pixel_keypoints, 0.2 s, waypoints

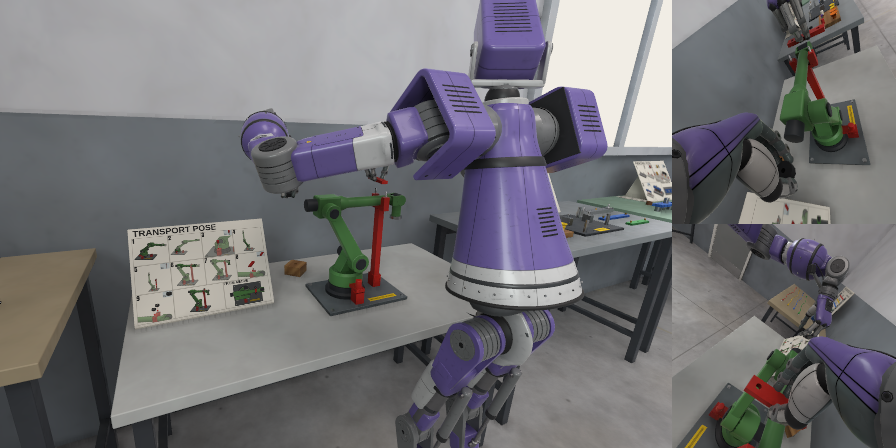R 133 -158 1158, -9 95 28, -90 4 -44, 17, tips 16 23 125, 23 55 126, 6 55 125, -10 43 56. L -148 -95 1068, -11 97 22, -52 13 -84, 20, tips 15 -28 124, 24 -61 125, 6 -64 125, -10 -43 56. Base. Camera 614, 4 -96 -29

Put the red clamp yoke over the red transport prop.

R545371529543424528537424533t501520495i499491496m500492496r500500500 L461381489456441497461440485t501488497i499505499m500507497r500500500 B499500500
